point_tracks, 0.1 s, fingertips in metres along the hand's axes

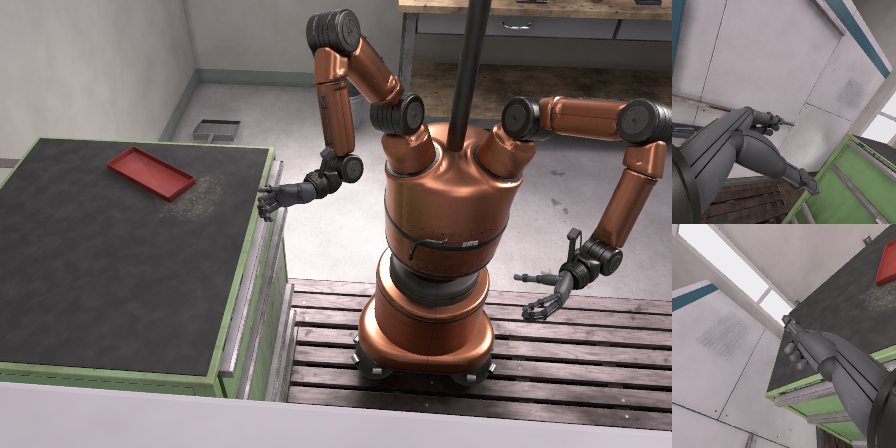R -123 -21 1193, -20 64 -74, -96 0 27, 0, tips 54 80 67, 20 68 88, 4 71 93, -11 66 89. L 398 148 1191, -98 10 17, 7 -62 78, 81, tips 13 10 103, 18 -89 104, 3 -89 105, -11 -90 102. Camera 1488, 0 -71 -70
0: (292.0, 180.2, 1.281)
1: (281.9, 213.1, 1.190)
2: (273.1, 213.2, 1.195)
3 thumb: (0.054, 0.080, 0.067)
4 index: (0.020, 0.068, 0.088)
5 middle: (0.004, 0.071, 0.093)
6 ring: (-0.011, 0.066, 0.089)
10: (581.0, 287.9, 1.171)
11: (517.2, 276.2, 1.230)
12: (526.4, 310.1, 1.152)
13 thumb: (0.013, 0.010, 0.103)
14 index: (0.018, -0.089, 0.104)
15 middle: (0.003, -0.089, 0.105)
16 ring: (-0.011, -0.090, 0.102)

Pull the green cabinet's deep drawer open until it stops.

0: (306.4, 197.3, 1.287)
1: (294.6, 226.4, 1.188)
2: (286.1, 227.1, 1.195)
3 thumb: (0.054, 0.081, 0.067)
4 index: (0.020, 0.067, 0.088)
5 middle: (0.004, 0.071, 0.094)
6 ring: (-0.011, 0.065, 0.089)
10: (580.7, 287.8, 1.172)
11: (517.0, 276.1, 1.231)
12: (526.1, 310.0, 1.153)
